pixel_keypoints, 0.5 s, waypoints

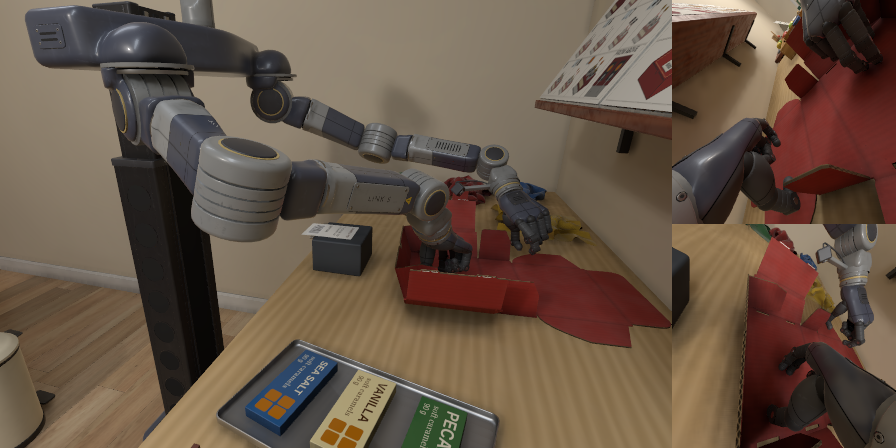R 200 115 742, 1 94 35, 68 -26 68, 54, tips 15 12 124, 24 81 125, 7 81 125, -10 41 66, -21 39 59. L 414 64 806, 27 96 7, 6 -9 99, 31, tips 16 -15 107, 16 -79 108, 7 -43 74, -10 -40 66, -22 -40 59. Base. Camera 378, -1 -94 -34

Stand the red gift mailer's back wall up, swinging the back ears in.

R603511507587606502608583508t500500500i499503501m500503501r500500499l500500500 L664459506672535507683541499t500500500i500500500m500500500r500500500l500500500 B500500500
